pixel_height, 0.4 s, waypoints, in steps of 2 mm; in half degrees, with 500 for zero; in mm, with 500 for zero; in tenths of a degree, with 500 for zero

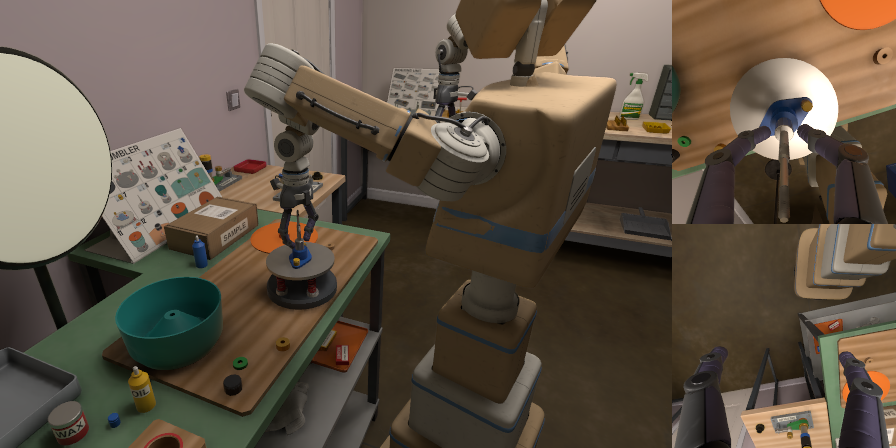R 324 339 1288, 0 100 0, -62 0 -79, 126, tips 0 -74 146, 0 74 147. L -95 489 901, 0 100 0, 66 0 75, 30, tips 0 24 146, 0 -23 146. Base. Camera 1495, -1 45 90, 100 1 0

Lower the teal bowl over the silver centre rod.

R442133578 L297220528500501499538t500524500i500475500 B500500500
